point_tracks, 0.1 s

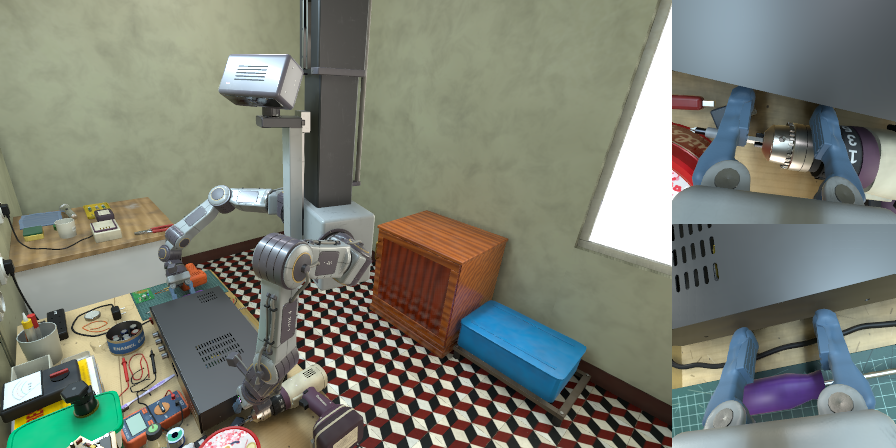R -527 262 1189, 41 88 -24, -78 21 -58, 45. L -207 424 819, -35 64 69, 78 -20 59, 45. Base. Camera 758, 4 -92 -38
0: (173.8, 266.8, 1.218)
1: (193.7, 295.0, 1.208)
2: (174.3, 301.3, 1.170)
10: (258.4, 383.5, 0.736)
11: (261.1, 392.6, 0.838)
12: (235.8, 406.2, 0.800)
base: (0.000, 0.000, 0.000)

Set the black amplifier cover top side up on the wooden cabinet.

0: (174.2, 267.5, 1.214)
1: (194.2, 295.7, 1.205)
2: (174.7, 302.1, 1.167)
10: (257.0, 382.6, 0.740)
11: (259.8, 391.7, 0.841)
12: (234.6, 405.3, 0.803)
